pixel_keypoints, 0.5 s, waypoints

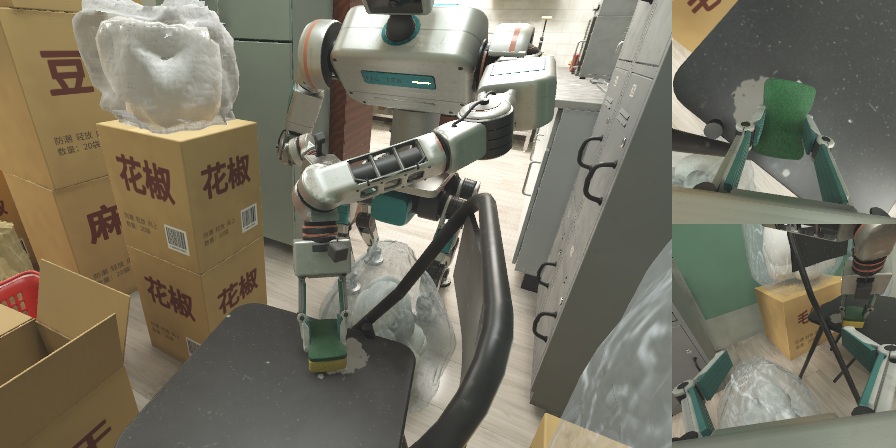R 36 -64 921, 50 60 -63, -84 14 -53, 144. L -21 205 660, 3 100 5, -99 4 -15, 49. Camera 961, 4 -89 -45

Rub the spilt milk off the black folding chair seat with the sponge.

R490424500 L513579483497681484532677483
